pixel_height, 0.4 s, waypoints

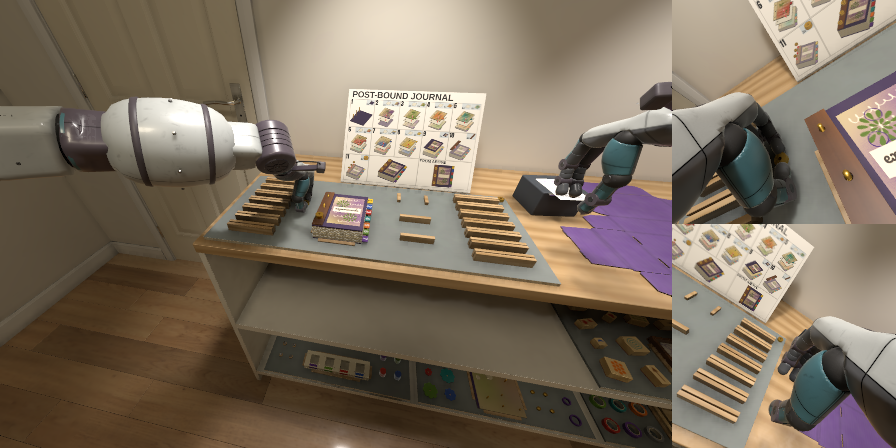R 449 239 400, 0 100 0, 19 0 98, 40, tips 22 28 153, 30 88 154, 6 88 154. L -91 404 620, 1 100 4, -13 4 -99, 4, tips 24 -39 132, 27 -73 134, 9 -53 89. Base. Camera 412, 0 61 79, 100 0 0

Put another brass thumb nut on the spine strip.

R577194173500500500501t500500500i500500500m500500500 L304189060500495500496t501494499i501506498m500500493 B500500500
